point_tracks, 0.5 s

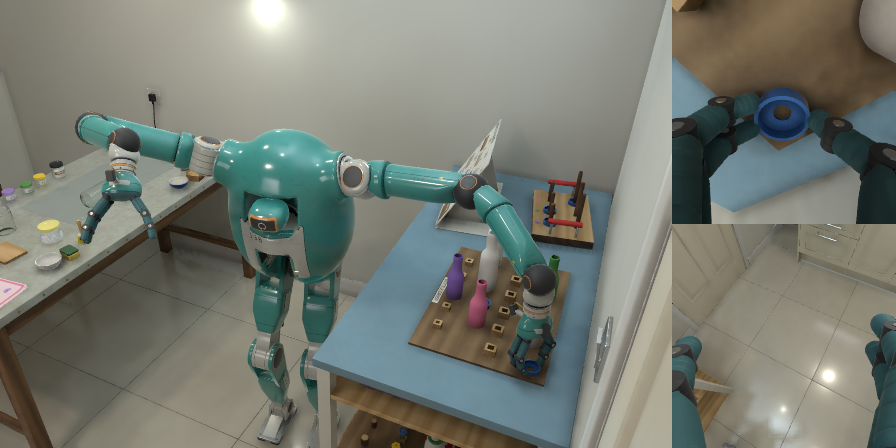R -495 24 1311, 6 94 -32, -100 5 -6, 126, tips 0 -75 146, 12 74 147, -12 74 147. L 474 338 1389, 6 91 41, 91 -22 34, 36, tips 0 27 145, 12 -26 146, -12 -27 147. Base. Camera 1037, -1 -86 -51
0: (121.2, 184.9, 1.350)
1: (150.7, 231.9, 1.315)
2: (85.5, 234.9, 1.307)
3: (0.000, -0.075, 0.146)
4: (0.012, 0.074, 0.147)
5: (-0.012, 0.074, 0.147)
10: (534.5, 321.2, 1.339)
11: (539.8, 359.2, 1.398)
12: (521.3, 366.2, 1.379)
13: (0.000, 0.027, 0.145)
14: (0.012, -0.026, 0.146)
15: (-0.012, -0.027, 0.147)
base: (0.000, 0.000, 0.000)

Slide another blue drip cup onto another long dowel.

0: (121.3, 184.8, 1.350)
1: (150.8, 231.7, 1.315)
2: (85.6, 234.7, 1.306)
10: (536.1, 314.0, 1.327)
11: (538.9, 353.6, 1.384)
12: (525.2, 358.7, 1.370)
13: (0.000, 0.020, 0.144)
14: (0.012, -0.021, 0.146)
15: (-0.012, -0.022, 0.146)
